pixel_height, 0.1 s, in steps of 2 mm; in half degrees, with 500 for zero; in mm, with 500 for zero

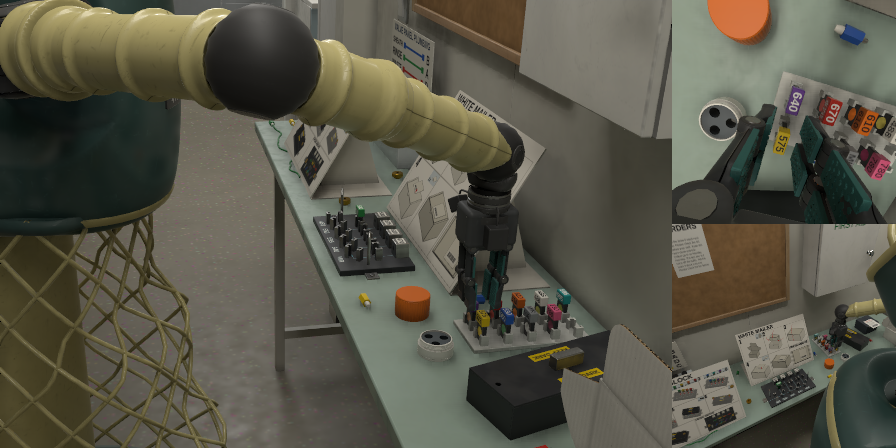R 238 596 1173, 0 100 1, 98 -1 21, 27. Camera 1532, 1 38 92, 100 -2 0

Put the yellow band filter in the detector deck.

R484300464498500501500
